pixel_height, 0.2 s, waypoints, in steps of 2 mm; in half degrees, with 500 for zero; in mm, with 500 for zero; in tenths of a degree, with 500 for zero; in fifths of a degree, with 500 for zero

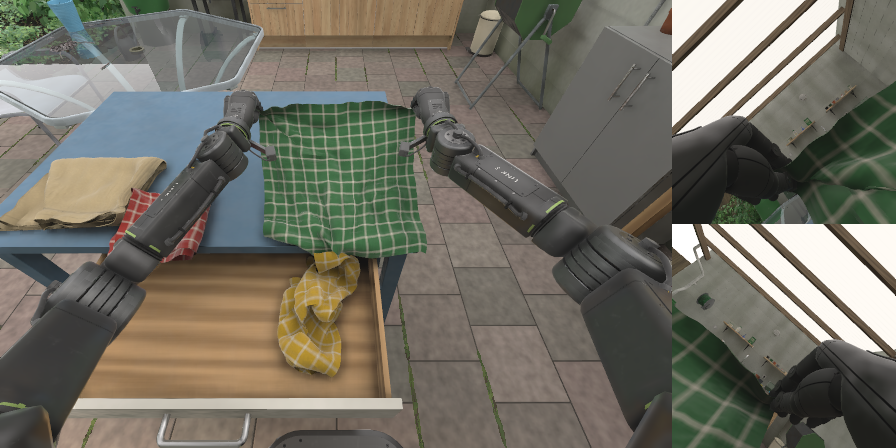R 186 353 649, -6 57 82, -5 -82 57, 0, tips 12 39 105, 18 44 106, 4 38 105, -10 39 103, -23 40 92. L -179 351 630, 5 58 81, -3 82 -58, 0, tips 10 -37 105, 19 -41 105, 3 -43 106, -10 -38 102, -23 -40 92. Base. Head 0 50. Camera 1308, 0 77 64, 100 0 0

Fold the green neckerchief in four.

R413106473500502500500t502516493i498488495m500496498r500500500l500500500 L259111473500499500500t504484493i497510495m500506497r500499500l500499500 B500500500 E499500
